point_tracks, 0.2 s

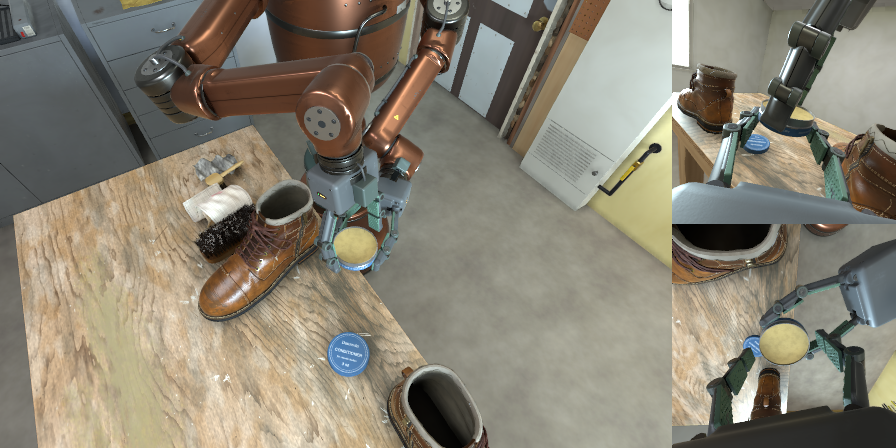R 33 33 647, 14 67 73, 67 -61 43, 104. L 36 50 676, -42 74 -52, -91 -33 26, 77. Camera 728, -1 -58 -81
0: (345.7, 192.0, 0.560)
1: (330.0, 264.7, 0.620)
2: (375.5, 220.4, 0.674)
10: (378.0, 203.5, 0.739)
11: (330.9, 240.7, 0.689)
12: (379.3, 259.2, 0.664)

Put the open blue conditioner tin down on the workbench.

0: (345.3, 194.2, 0.565)
1: (337.5, 258.5, 0.634)
2: (368.5, 228.0, 0.671)
10: (378.0, 203.3, 0.739)
11: (333.2, 241.2, 0.688)
12: (377.0, 258.0, 0.665)
